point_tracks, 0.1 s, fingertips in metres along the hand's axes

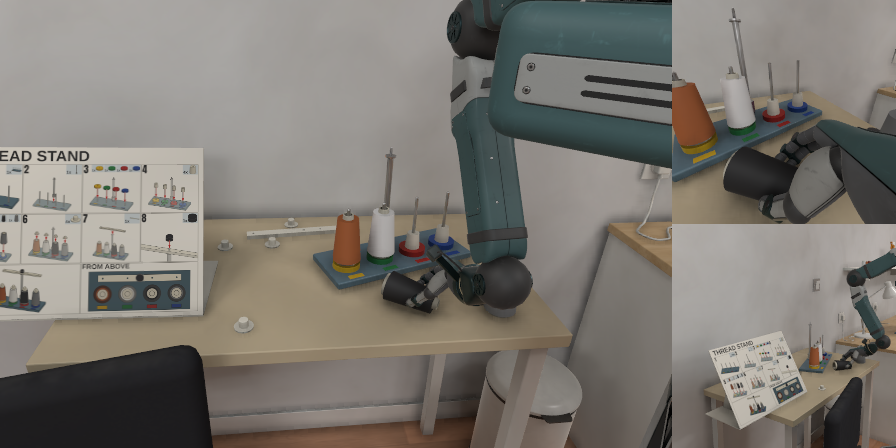R 154 130 882, -61 50 62, 50 -37 78, 41, tips 16 18 124, 24 74 125, 7 73 125. Base. Camera 1309, 3 -90 -44
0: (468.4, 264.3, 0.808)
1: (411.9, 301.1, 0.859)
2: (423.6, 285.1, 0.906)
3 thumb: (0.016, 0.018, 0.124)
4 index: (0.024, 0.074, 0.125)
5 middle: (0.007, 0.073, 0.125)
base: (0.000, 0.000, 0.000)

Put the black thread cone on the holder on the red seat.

0: (467.1, 257.7, 0.807)
1: (414.0, 296.1, 0.862)
2: (422.3, 283.9, 0.898)
3 thumb: (0.015, 0.028, 0.123)
4 index: (0.023, 0.069, 0.124)
5 middle: (0.006, 0.068, 0.124)
